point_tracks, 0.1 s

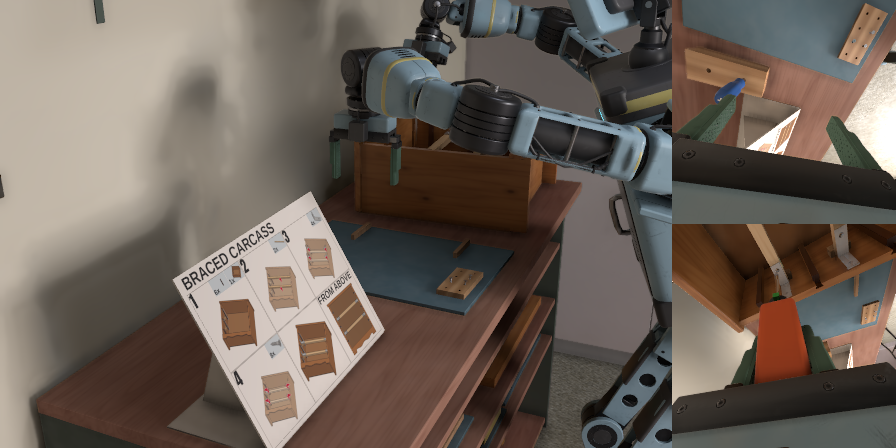R 203 -339 2025, -22 97 4, 79 21 -58, 42. L 56 -95 1558, 1 94 35, 92 13 -38, 110. Base. Camera 750, -2 -93 -36
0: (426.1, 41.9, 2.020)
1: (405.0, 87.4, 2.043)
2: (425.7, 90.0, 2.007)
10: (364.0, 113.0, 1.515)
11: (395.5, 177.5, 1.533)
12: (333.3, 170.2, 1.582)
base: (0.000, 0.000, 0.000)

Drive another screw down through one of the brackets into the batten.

0: (426.3, 44.2, 2.019)
1: (406.8, 89.9, 2.040)
2: (424.2, 92.1, 2.009)
10: (364.1, 113.0, 1.515)
11: (395.6, 177.5, 1.533)
12: (333.3, 170.2, 1.582)
